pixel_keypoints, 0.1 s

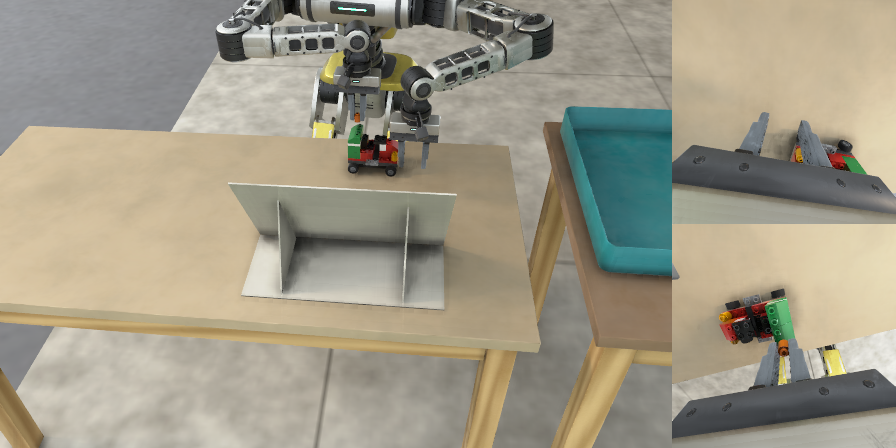R 55 -278 1563, 3 76 65, -98 -9 15, 14. L 184 -149 1475, 3 75 66, -98 -9 15, 42. Base. Camera 948, -3 -76 -65

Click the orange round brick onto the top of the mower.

R522274500526338501518337499 B500500500
